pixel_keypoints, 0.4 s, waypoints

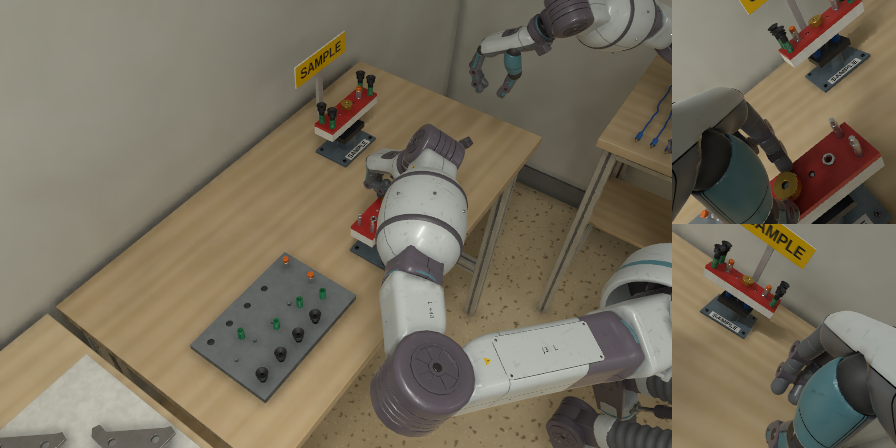R 365 -321 1463, 0 67 75, -80 -44 40, 28, tips 21 34 153, 34 82 155, 9 82 154. L 111 -55 1349, 0 66 75, 69 55 -48, 17, tips 17 -32 153, 28 -83 155, 9 -55 88. Camera 1123, 0 -66 -75

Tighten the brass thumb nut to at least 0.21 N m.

R664227501664301499643288501t500500500i500500500m500500500 L554398500553463503547457497t505485497i497515497m500500499
